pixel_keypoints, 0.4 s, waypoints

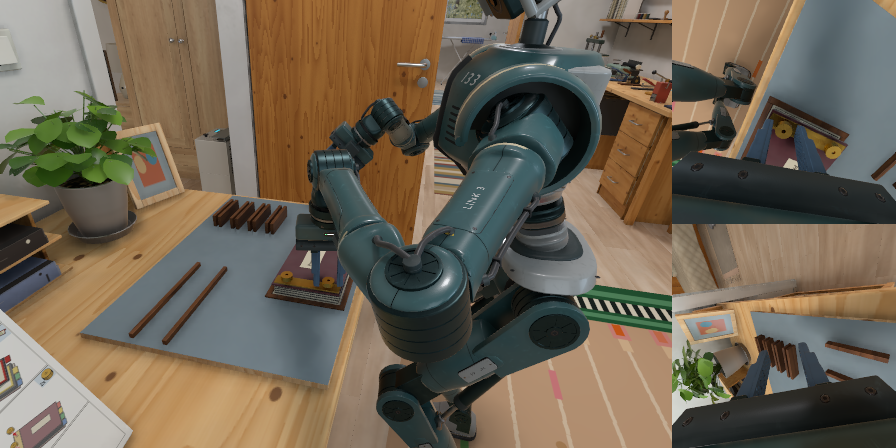R -29 -140 991, -72 56 41, 68 67 28, 40. L -14 98 696, -3 87 49, -100 -2 -3, 31. Base. Camera 1255, 3 -88 -48

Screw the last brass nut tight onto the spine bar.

R522372500 L493493500485579500497579499 B500500500
